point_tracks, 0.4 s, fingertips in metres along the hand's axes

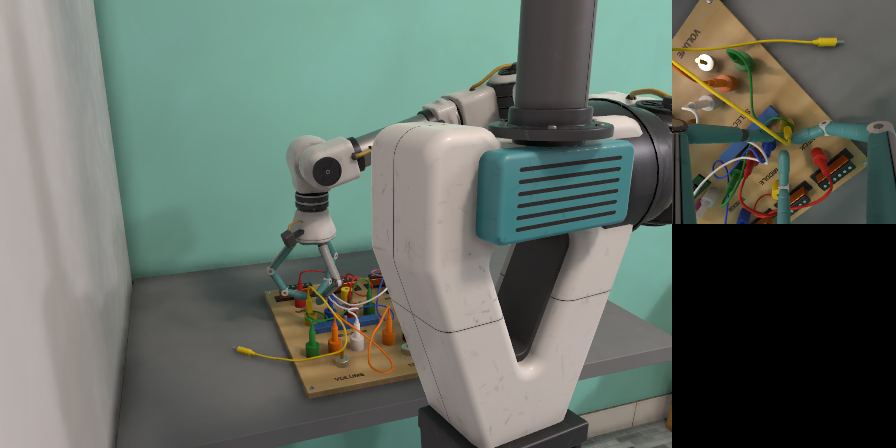R -42 164 1026, 0 95 31, -54 -26 80, 23, tips 0 -19 168, 13 10 165, -16 9 168. Base. Camera 516, -1 -95 -31
0: (311.9, 250.1, 0.988)
1: (318.8, 313.4, 1.008)
2: (307.3, 304.6, 1.043)
3 thumb: (0.000, -0.019, 0.168)
4 index: (0.013, 0.010, 0.165)
5 middle: (-0.016, 0.009, 0.168)
base: (0.000, 0.000, 0.000)

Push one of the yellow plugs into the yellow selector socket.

0: (308.4, 244.3, 0.981)
1: (316.1, 308.5, 1.000)
2: (303.9, 299.2, 1.037)
4 index: (0.017, 0.010, 0.169)
